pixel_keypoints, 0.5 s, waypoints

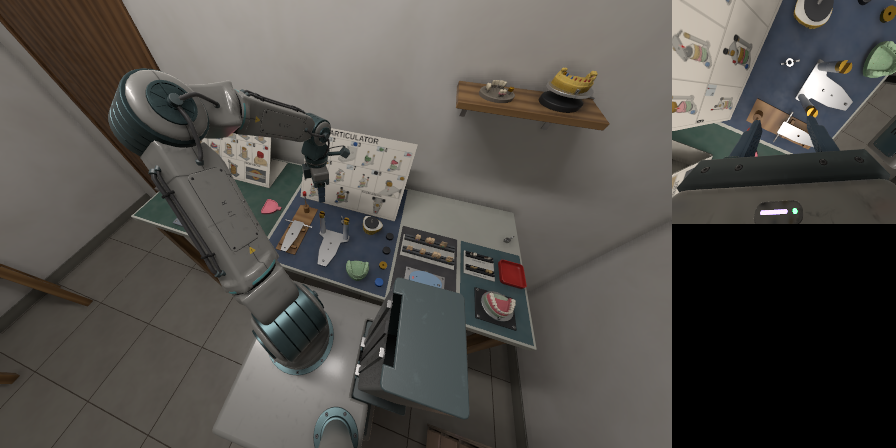R -58 -112 771, 0 62 79, 28 76 -59, 64. Base. Head -74 54. Camera 734, 0 -59 -80

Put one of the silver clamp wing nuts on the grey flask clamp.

R505438589501462576509486585 B500500500
